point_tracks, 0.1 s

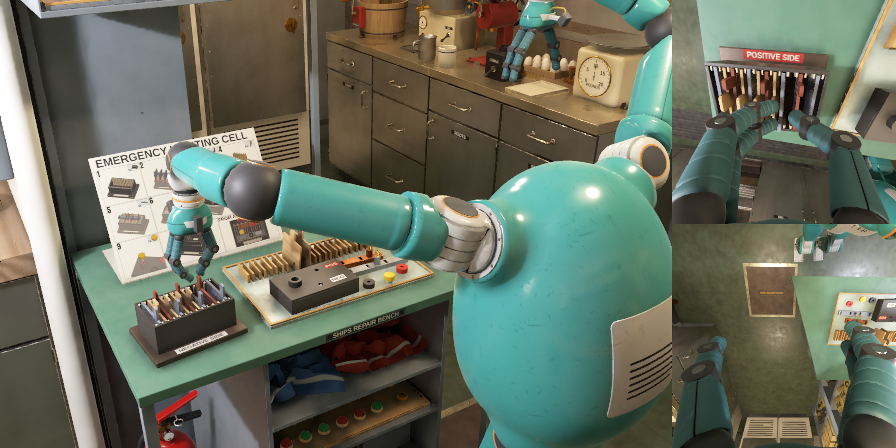R 439 -346 1545, 1 90 44, -84 25 -49, 126, tips 0 -75 146, 12 74 147, -12 74 147. L -286 93 1399, -2 91 42, 80 -23 55, 11, tips 0 14 145, 12 -14 146, -12 -14 147. Base. Camera 843, -1 -89 -45
0: (538.7, 11.9, 1.492)
1: (554.8, 62.8, 1.581)
2: (509.0, 72.4, 1.510)
3: (0.000, -0.075, 0.146)
4: (0.012, 0.074, 0.147)
5: (-0.012, 0.074, 0.147)
10: (188.9, 215.0, 1.348)
11: (199.7, 267.3, 1.407)
12: (185.7, 271.4, 1.390)
13: (0.000, 0.014, 0.145)
14: (0.012, -0.014, 0.146)
15: (-0.012, -0.014, 0.147)
base: (0.000, 0.000, 0.000)

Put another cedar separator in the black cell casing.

0: (538.6, 12.0, 1.493)
1: (554.7, 62.9, 1.582)
2: (508.9, 72.4, 1.510)
10: (207.8, 204.5, 1.382)
11: (217.7, 256.1, 1.440)
12: (203.9, 259.9, 1.424)
13: (0.000, 0.015, 0.145)
14: (0.012, -0.015, 0.147)
15: (-0.012, -0.015, 0.146)
